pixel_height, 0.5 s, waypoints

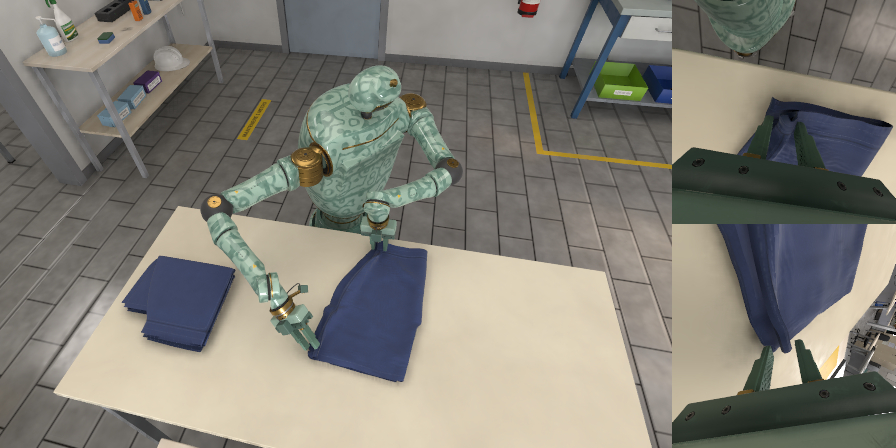R -100 1063 485, 51 73 -45, 75 -64 -19, 31. L 122 1076 844, 8 100 -1, 96 -8 -26, 30. Base. Camera 1106, -2 75 66, 100 3 0

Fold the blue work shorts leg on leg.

R298336061511498524515 L372242043504500517506 B500500500
